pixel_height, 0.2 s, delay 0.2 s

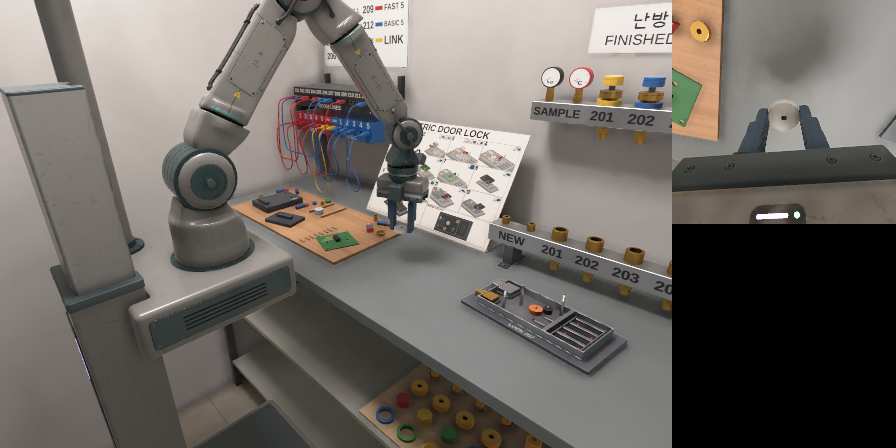R 139 412 923, 0 100 0, 85 0 -52, 34. Base. Camera 511, -2 40 92, 100 5 0

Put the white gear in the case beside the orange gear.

R439236102500475500494 B500500500
